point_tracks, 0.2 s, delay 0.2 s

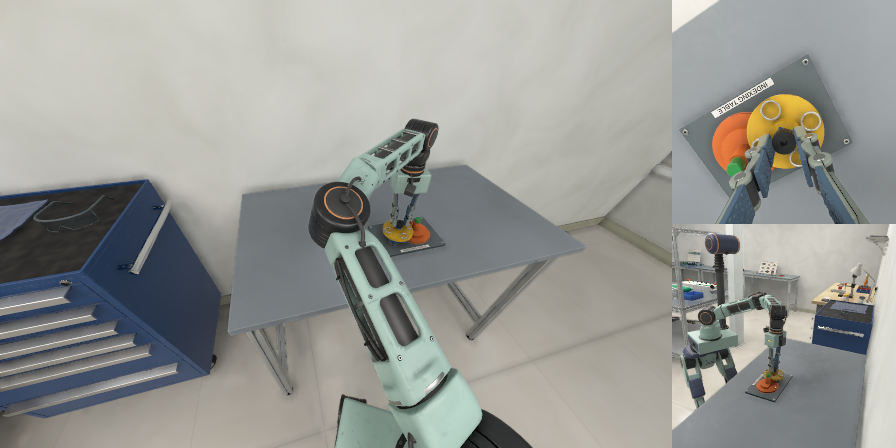R 216 -14 748, 2 75 66, -100 1 1, 27. Base. Head 15 42. Camera 575, 0 -75 -66
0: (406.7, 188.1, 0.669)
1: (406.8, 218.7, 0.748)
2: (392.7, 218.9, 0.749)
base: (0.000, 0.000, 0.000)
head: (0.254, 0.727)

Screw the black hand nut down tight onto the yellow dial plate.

0: (406.2, 188.1, 0.669)
1: (405.6, 220.1, 0.743)
2: (392.7, 217.1, 0.755)
